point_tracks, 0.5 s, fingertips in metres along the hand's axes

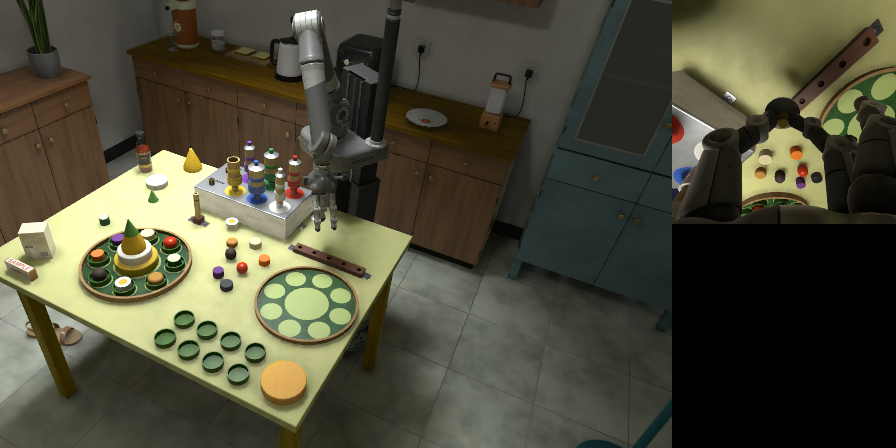R -63 -46 1909, -6 83 55, 27 54 -79, 12, tips 0 -20 176, 30 99 174, 0 15 178, -30 100 174. Base. Camera 2133, 8 -79 -60
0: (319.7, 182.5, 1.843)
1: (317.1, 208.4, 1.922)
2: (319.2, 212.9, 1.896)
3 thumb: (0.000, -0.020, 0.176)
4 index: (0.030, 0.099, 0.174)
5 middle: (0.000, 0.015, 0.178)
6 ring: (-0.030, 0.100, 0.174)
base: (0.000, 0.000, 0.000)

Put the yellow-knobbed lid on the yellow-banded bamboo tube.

0: (296.8, 157.7, 1.796)
1: (295.6, 186.0, 1.870)
2: (296.7, 188.7, 1.854)
3 thumb: (0.000, -0.012, 0.173)
4 index: (0.030, 0.094, 0.176)
5 middle: (0.000, 0.003, 0.173)
6 ring: (-0.030, 0.096, 0.176)
